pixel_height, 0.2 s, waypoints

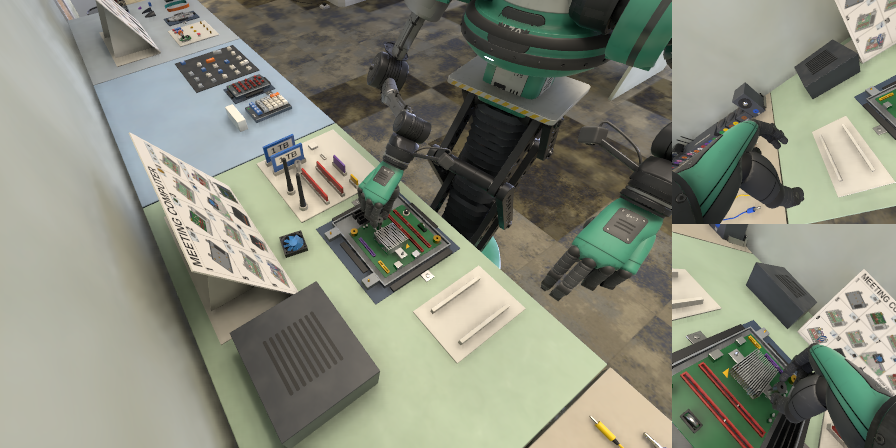R 72 649 516, -5 100 -6, -66 -7 -74, 10, tips 17 30 124, 16 64 125, 6 45 70, -10 42 62, -21 41 56. L 338 491 274, -1 100 0, 73 0 68, 68, tips 16 -5 125, 23 -88 126, 6 -89 126, -10 -40 66, -21 -39 59. Base. Camera 703, -4 79 61, 100 5 0

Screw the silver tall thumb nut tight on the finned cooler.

R378218055500500500499t489501500i509499500m500500500l500500500 L565270212500500500499t500500500i500500500m500500500r500500500l500500499 B500500500
